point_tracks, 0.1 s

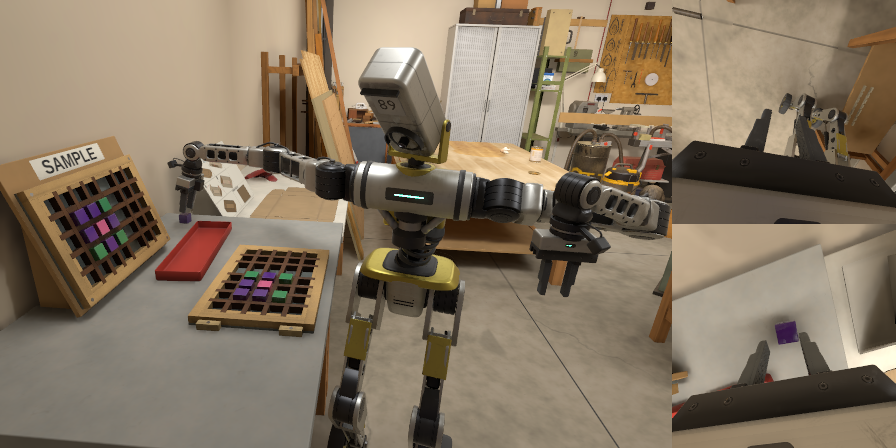R -533 -61 1483, -26 89 36, 15 -33 93, 43. L 446 133 852, -4 94 35, -99 -7 9, 35. Base. Camera 536, 3 -94 -35
0: (190.1, 174.5, 1.440)
1: (181.0, 208.6, 1.454)
2: (189.7, 203.4, 1.512)
10: (566.0, 233.5, 0.811)
11: (538.7, 286.7, 0.855)
12: (566.6, 289.0, 0.850)
base: (0.000, 0.000, 0.000)

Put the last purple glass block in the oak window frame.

0: (188.8, 174.8, 1.442)
1: (179.3, 208.6, 1.458)
2: (188.3, 203.3, 1.516)
10: (566.1, 233.6, 0.811)
11: (538.8, 286.8, 0.855)
12: (566.7, 289.1, 0.850)
